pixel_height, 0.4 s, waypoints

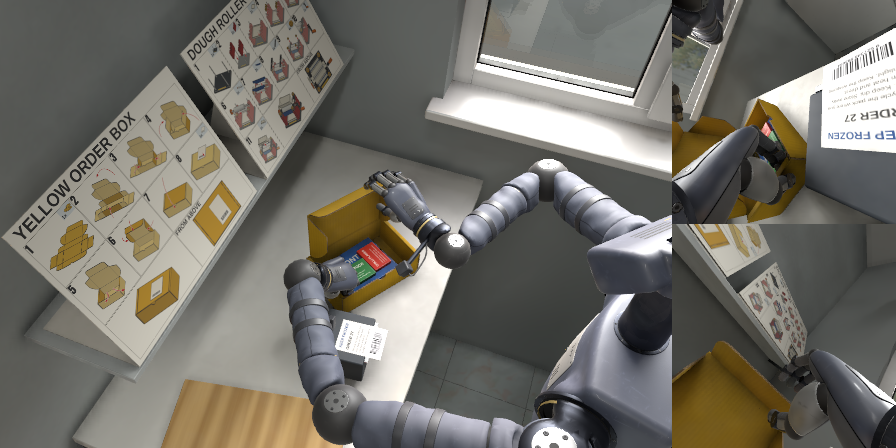R 87 1040 972, -46 52 72, -43 -84 34, 42, tips 15 18 124, 21 76 125, 4 74 125, -12 72 122, -28 75 110. L 1 1229 846, -16 94 31, -90 -1 -44, 3, tips 15 -35 124, 22 -54 126, 4 -53 125, -13 -50 122, -28 -50 110. Base. Camera 1286, 0 76 65, 100 0 0

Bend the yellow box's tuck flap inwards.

R375191265470502482513t500494500i500506501m500507500r500509500l500510500 L336295048499500499497t502469486i497518491m500506497r501505497l500500500 B500500500
